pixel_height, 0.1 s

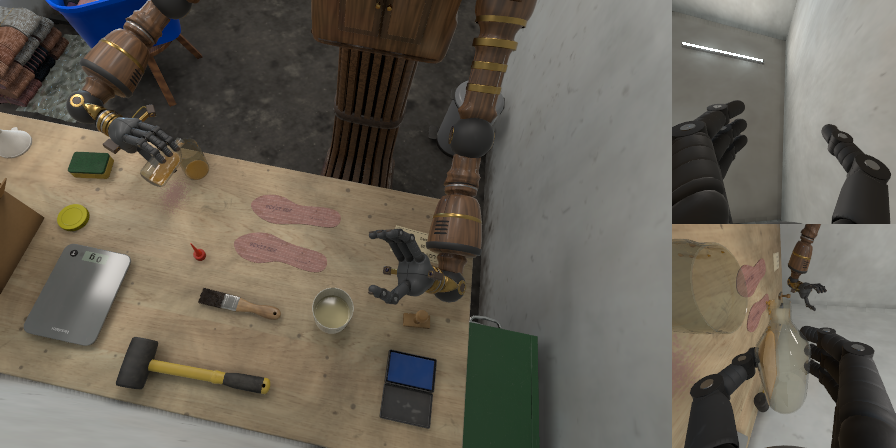R -363 788 521, 85 16 -49, 19 -98 1, 48, tips 0 -34 144, 23 26 146, 0 31 146, -23 31 146. L 115 698 241, -76 -64 1, -17 19 -97, 88, tips 0 54 145, 23 -52 146, 0 -51 147, -23 -52 147. Camera 936, 4 91 42, 100 -4 0

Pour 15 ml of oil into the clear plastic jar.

R167159147500500500485t500519495i500490497m500489498r500487497 L379262238500500500501t500500500i500500500m500500500r500500500
